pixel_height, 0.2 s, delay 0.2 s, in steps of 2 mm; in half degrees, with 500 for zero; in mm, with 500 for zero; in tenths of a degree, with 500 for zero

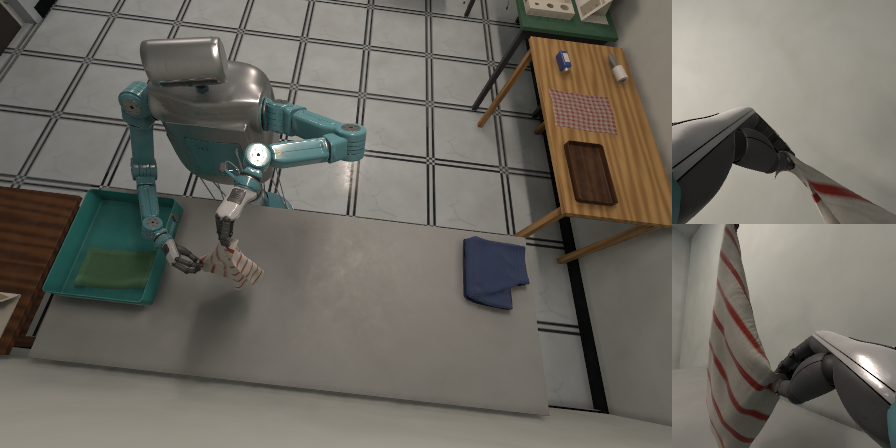R -430 1143 304, 82 51 -26, 10 -58 -81, 0, tips 15 40 123, 21 55 125, 4 56 125. L -235 763 267, -22 73 -65, 15 68 71, 0, tips 11 -41 125, 18 -48 125, 4 -51 126. Base. Camera 2195, 6 92 38, 100 -6 0

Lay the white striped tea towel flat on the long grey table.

R201265523500500500518t501488502i500510501m500509501 Lt507478491i502512495m501507497
